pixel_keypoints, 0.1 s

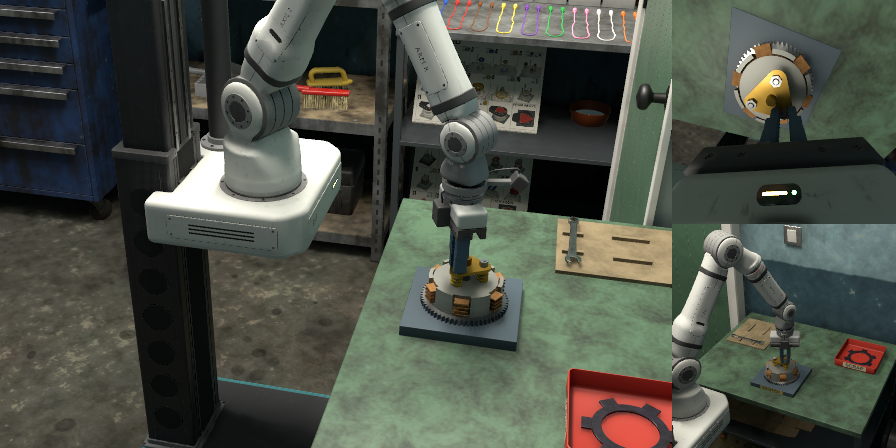R 199 62 1485, -1 87 49, 17 48 -86, 12. Base. Camera 890, 1 -87 -49

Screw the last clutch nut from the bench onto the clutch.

R625458501616544505624566496 B500500500
